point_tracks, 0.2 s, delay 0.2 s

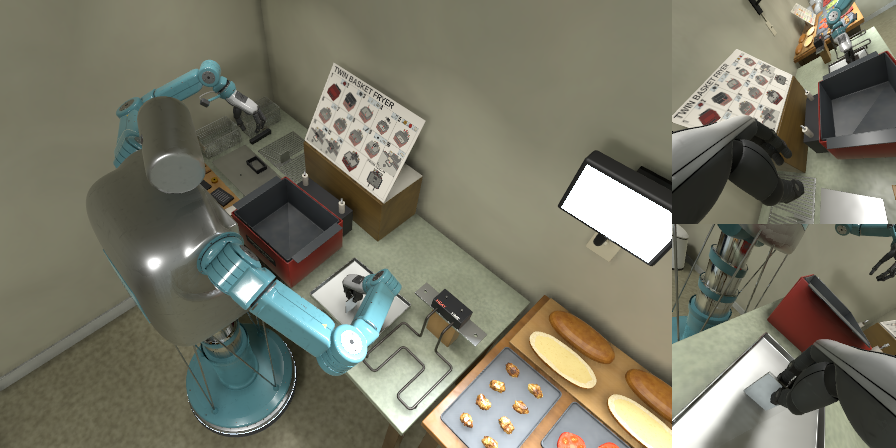R 55 237 1435, 0 62 78, -68 -57 45, 0, tips 15 41 124, 21 52 126, 2 53 124. L -297 -332 1551, 1 62 78, -99 -11 10, 34, tips 15 -22 125, 21 -71 126, 4 -71 125. Base. Camera 2139, -1 -62 -78
0: (353.4, 277.4, 1.341)
1: (354.4, 299.2, 1.431)
2: (350.0, 295.1, 1.440)
3: (0.015, 0.041, 0.124)
4: (0.021, 0.052, 0.126)
5: (0.002, 0.053, 0.124)
10: (243.4, 97.9, 1.457)
11: (241.8, 126.3, 1.553)
12: (256.9, 127.7, 1.548)
13: (0.015, -0.022, 0.125)
14: (0.021, -0.071, 0.126)
15: (0.004, -0.071, 0.125)
base: (0.000, 0.000, 0.000)

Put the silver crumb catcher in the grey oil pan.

0: (353.6, 271.2, 1.314)
1: (354.7, 293.8, 1.404)
2: (350.2, 289.7, 1.413)
3: (0.024, 0.089, 0.090)
4: (0.017, 0.017, 0.103)
5: (0.005, 0.038, 0.115)
10: (243.3, 97.9, 1.456)
11: (241.7, 126.3, 1.553)
12: (256.8, 127.7, 1.548)
